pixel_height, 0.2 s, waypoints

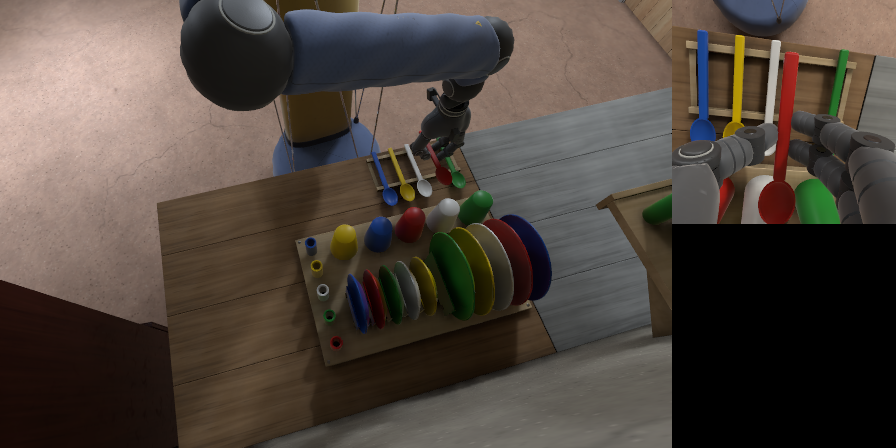R 256 809 550, 3 100 6, 95 -5 32, 8, tips 0 -16 177, 15 15 178, -15 14 178. Base. Camera 927, 1 92 39, 100 -1 0

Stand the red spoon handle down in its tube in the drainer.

R422159151490488488492t500509497i500493497m500491497 B500500500
